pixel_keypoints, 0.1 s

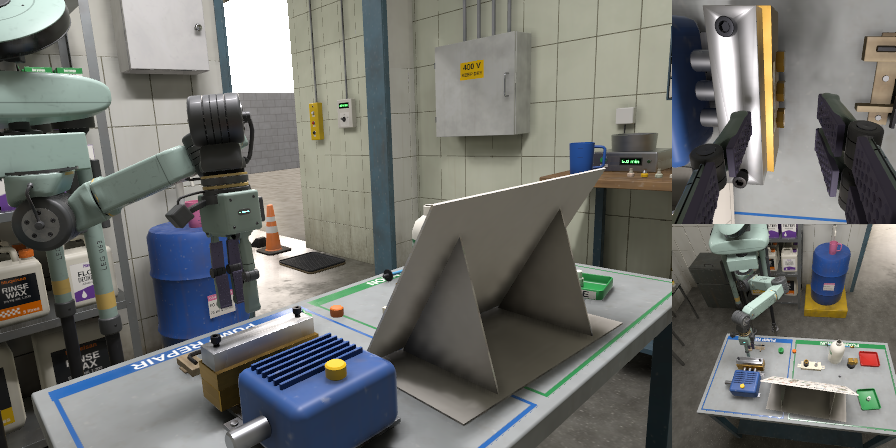R -134 101 679, 11 99 13, -64 -3 77, 46. Base. Camera 361, -6 -98 -20

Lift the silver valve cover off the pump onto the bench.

R409492450434631458405612469 B500500500
